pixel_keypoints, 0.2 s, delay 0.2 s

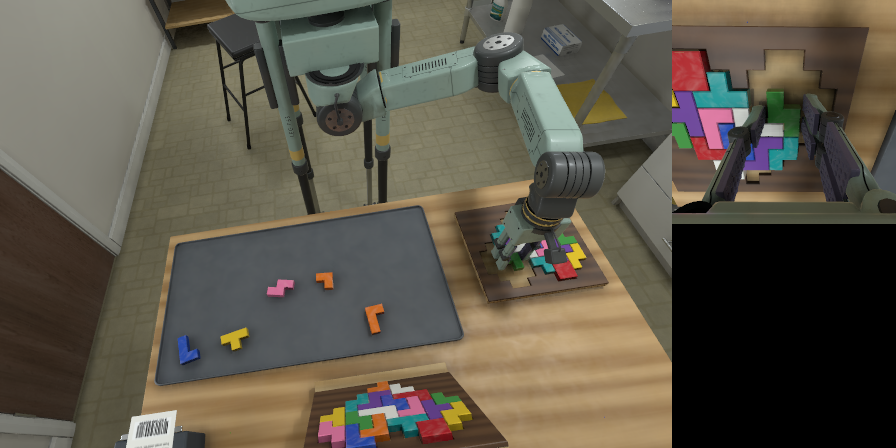R 361 63 720, 9 55 83, -99 16 1, 40. Base. Camera 704, -10 -55 -83

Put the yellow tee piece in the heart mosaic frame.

R697492487689539489662545489 B500500500
